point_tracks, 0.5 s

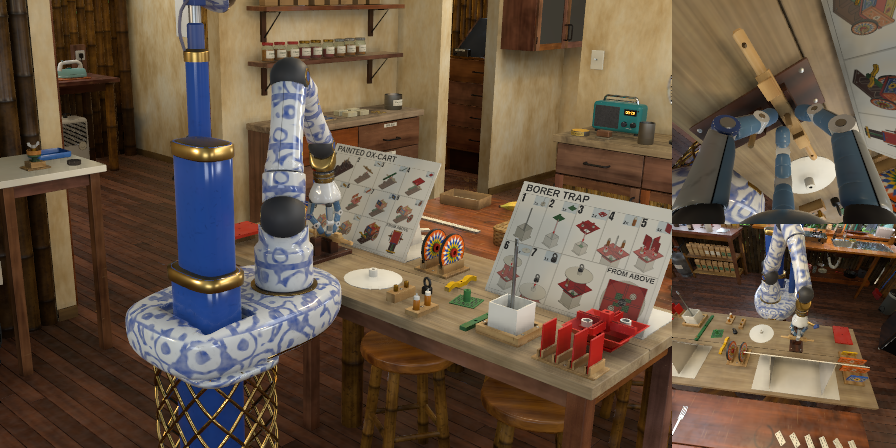R -26 17 2327, 5 93 36, 97 4 -25, 20, tips 0 -17 146, 20 11 148, -13 6 145. Base. Camera 751, 1 -96 -28
0: (323.6, 189.3, 2.284)
1: (319.2, 228.7, 2.332)
2: (332.8, 229.3, 2.322)
3: (0.000, -0.017, 0.146)
4: (0.020, 0.011, 0.148)
5: (-0.013, 0.006, 0.145)
base: (0.000, 0.000, 0.000)

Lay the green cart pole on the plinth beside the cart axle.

0: (323.6, 174.4, 2.272)
1: (315.9, 214.1, 2.322)
2: (336.1, 215.0, 2.307)
3: (0.000, -0.027, 0.146)
4: (0.025, 0.014, 0.147)
5: (-0.024, 0.013, 0.146)
